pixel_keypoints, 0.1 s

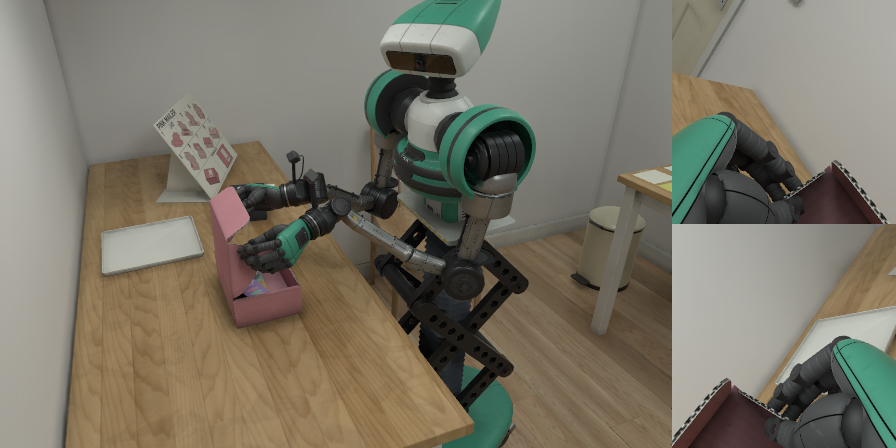R -261 -31 1286, -73 53 -43, -65 -35 67, 0, tips 16 41 124, 21 56 126, 4 55 126, -12 52 121, -27 53 109. L -189 55 1112, -96 26 10, -3 -46 89, 0, tips 16 -38 124, 21 -54 125, 3 -53 126, -13 -49 122, -28 -53 109. Base. Camera 1605, -2 -88 -47

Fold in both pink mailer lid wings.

R442452512407489511402485510t499512496i499490497m501491496r501498499l500500501 L477525521423540517421546522t499489497i499508497m501505497r501502499l500500500 B500500500
